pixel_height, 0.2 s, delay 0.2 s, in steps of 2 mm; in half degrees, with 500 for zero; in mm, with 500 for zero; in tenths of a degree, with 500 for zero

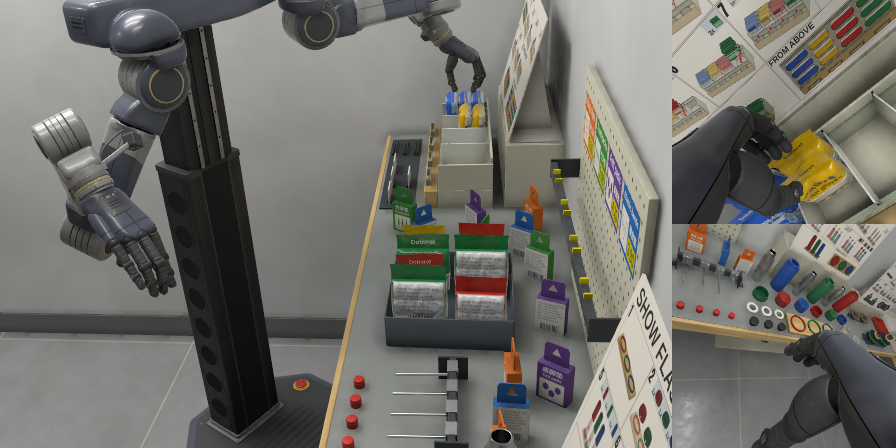R -351 600 995, -1 100 -1, 76 0 -64, 96, tips 15 -12 123, 21 106 124, 4 106 125, -13 107 122, -28 104 102. L 289 684 1970, 0 100 0, -97 0 23, 34, tips 15 -22 124, 21 -71 125, 4 -71 125, -13 -72 121, -28 -73 109. Base. Camera 1708, -4 48 88, 100 9 0

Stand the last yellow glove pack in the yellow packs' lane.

R143270554t500500500 L465094511500518500494t501497499i500502499m500501499r500501500l500501500 B500500500
